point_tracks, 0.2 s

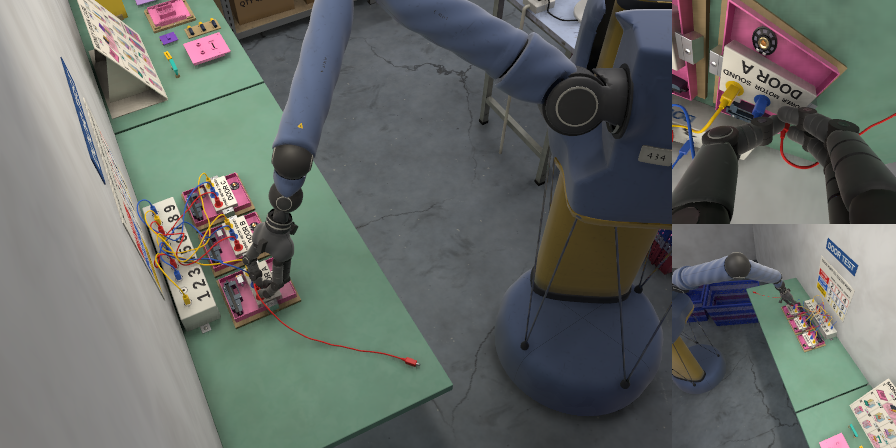R -182 150 1575, -27 81 52, 77 51 -39, 0, tips 0 -10 172, 15 1 170, -15 15 177. Base. Camera 1375, -8 -62 -78
0: (271.2, 245.4, 1.512)
1: (257.7, 281.9, 1.579)
2: (263.6, 286.4, 1.571)
3: (0.000, -0.010, 0.172)
4: (0.015, 0.001, 0.170)
5: (-0.015, 0.015, 0.177)
base: (0.000, 0.000, 0.000)

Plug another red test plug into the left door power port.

0: (270.6, 243.9, 1.507)
1: (257.2, 280.6, 1.574)
2: (263.1, 285.1, 1.566)
3: (0.000, 0.002, 0.166)
4: (0.015, -0.004, 0.167)
5: (-0.015, -0.004, 0.168)
